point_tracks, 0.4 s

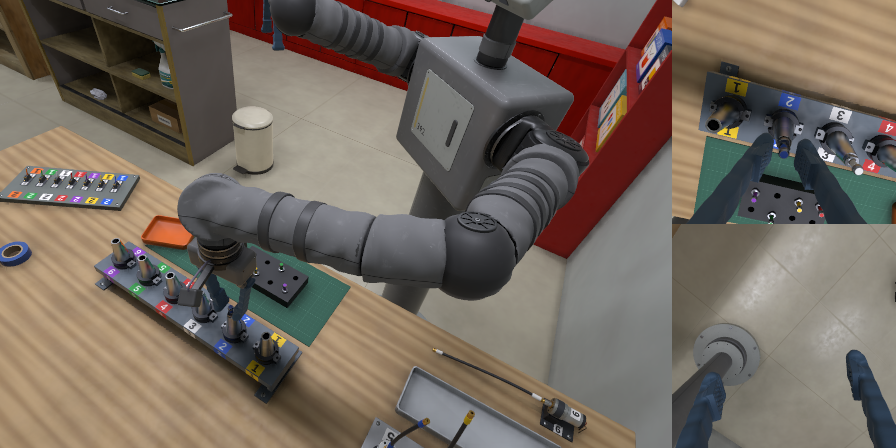R -187 -551 1100, -11 70 71, -35 -69 63, 124. L -194 151 686, -11 70 70, -90 -36 22, 23. Camera 762, 10 -70 -71
0: (270.7, -10.5, 1.016)
1: (277.6, 45.6, 1.055)
2: (265.6, 27.3, 1.146)
10: (222.9, 264.0, 0.601)
11: (219.6, 300.2, 0.690)
12: (239.4, 309.9, 0.681)

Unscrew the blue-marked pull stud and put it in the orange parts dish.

10: (222.3, 264.2, 0.601)
11: (226.9, 301.2, 0.691)
12: (232.0, 309.1, 0.680)
